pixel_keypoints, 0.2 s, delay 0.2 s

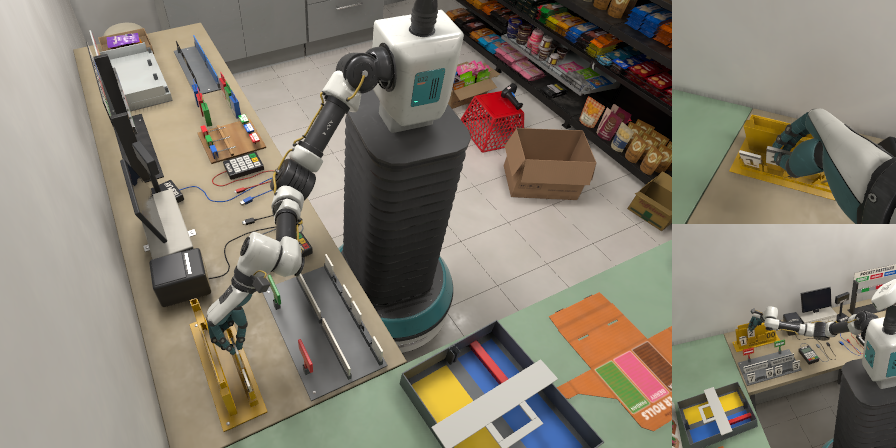R -226 270 1096, 16 92 36, -94 26 -23, 0, tips 15 38 124, 25 52 125, 6 54 125, -10 43 56, -22 42 51. Base. Camera 1139, 0 -66 -75

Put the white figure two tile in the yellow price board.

R386611501403679502394682502t503517493i497490496m499492496r500499500l500500500 B500500500
